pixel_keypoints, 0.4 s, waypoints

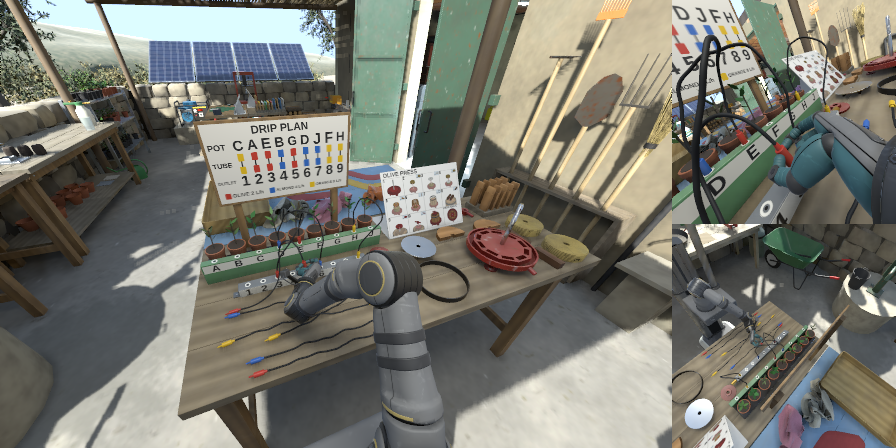R -111 135 817, -53 -17 83, 81 -39 44, 3, tips 15 28 90, 16 48 91, 5 38 52. Base. Head -20 34. Camera 1512, 0 -82 -57

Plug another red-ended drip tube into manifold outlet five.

R481578562467554557470553551t502511494i502490494m500500500 B500500500
